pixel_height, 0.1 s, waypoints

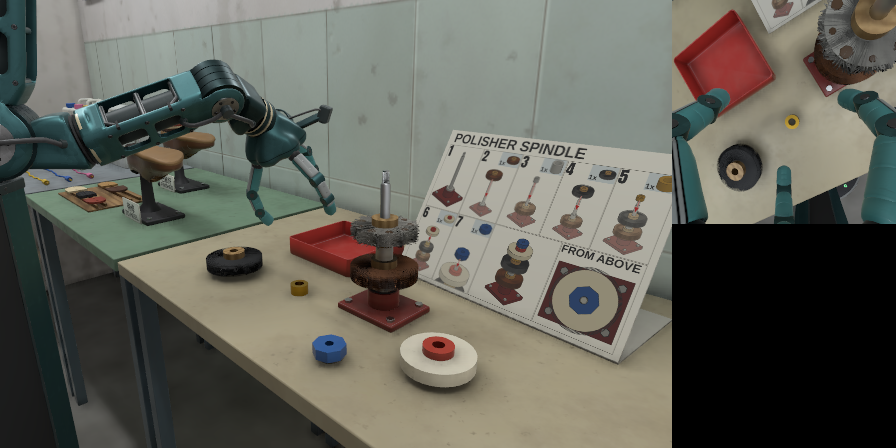R -57 213 796, 36 90 24, -29 35 -89, 120, tips 0 -69 152, 59 34 152, -59 34 153. Base. Camera 389, 0 31 95, 100 1 0

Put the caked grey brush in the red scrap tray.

R340159248488501508501t500500500i501500500m499500500 B500500500
